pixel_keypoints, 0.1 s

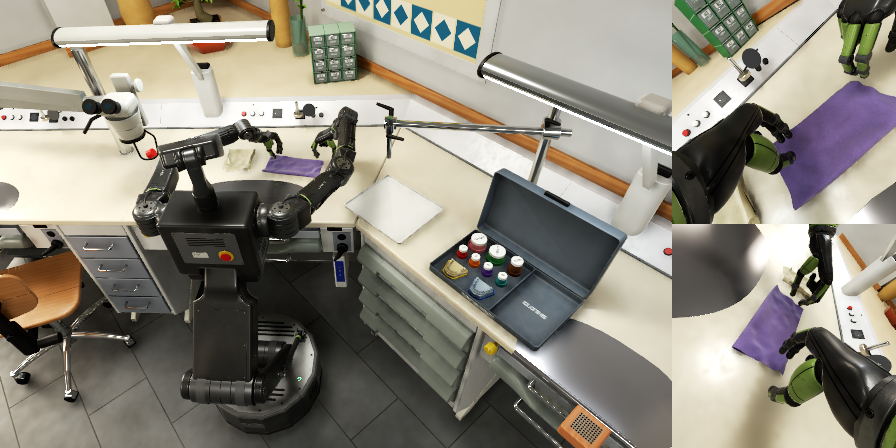R -46 -297 1938, 6 70 71, -96 -15 23, 55, tips 15 12 124, 24 82 125, 6 82 125, -10 40 66, -21 39 59. L -262 -310 1974, 23 70 68, -46 69 -56, 19, tips 15 -30 125, 24 -64 126, 7 -64 125, -10 -40 66, -22 -39 59. Base. Camera 1235, -6 -70 -71

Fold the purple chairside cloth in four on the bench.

R479360499492398499472394500t500499500i500501500m500500500r500500500l500500500 L422354494430395492435384496t500504500i500496500m499496500r500500500l500500500 B500500500
